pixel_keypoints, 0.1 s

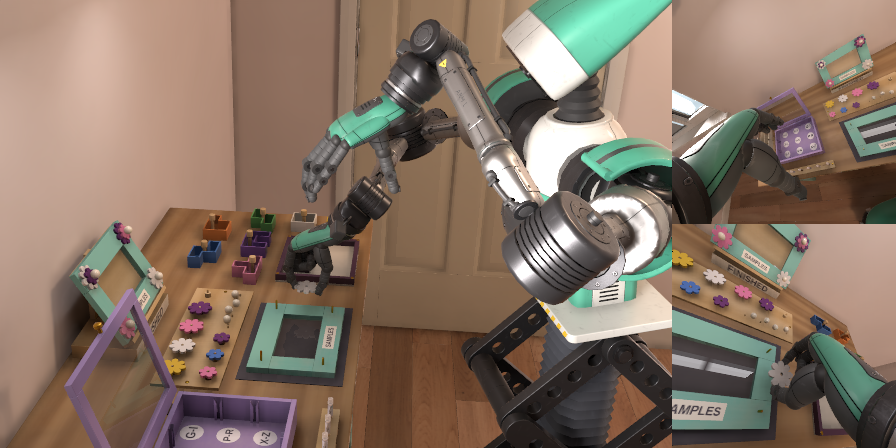R -55 116 1583, -6 91 41, -93 -21 31, 20, tips 15 22 124, 16 70 125, 6 45 63, -10 42 56, -22 42 51. L 23 -51 1163, -3 91 41, 99 -4 15, 96, tips 15 12 123, 21 -106 124, 4 -106 125, -13 -107 122, -28 -104 102. Camera 1617, 2 -91 -41

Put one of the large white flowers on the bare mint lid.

R493515496496604497484599495t501518496i502485496m500500500r500500500l501499501 L518318500
